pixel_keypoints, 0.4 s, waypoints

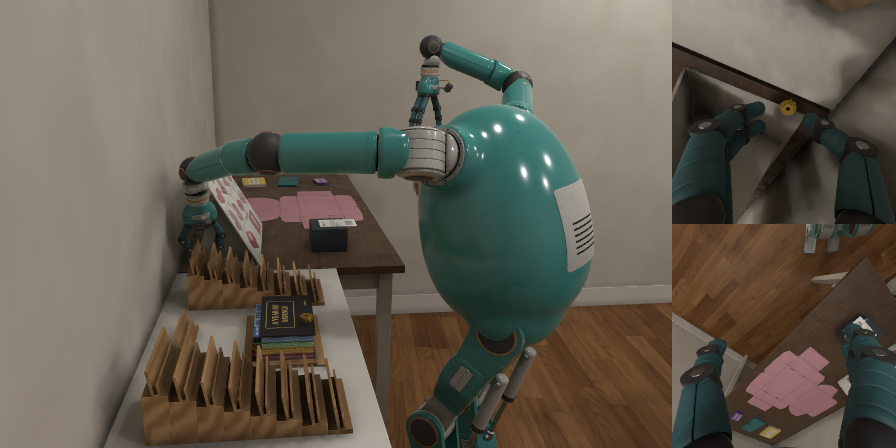R 291 -320 1843, -1 96 29, -64 21 -74, 126, tips 0 -75 146, 12 74 147, -12 74 147. L -361 71 1573, 0 88 48, -90 21 -39, 42, tips 0 30 146, 12 -29 147, -12 -29 147. Base. Camera 576, 1 -96 -28

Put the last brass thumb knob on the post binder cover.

R591292500 L363503517357562518376557512t500500500i500500500m500500500 B500500500
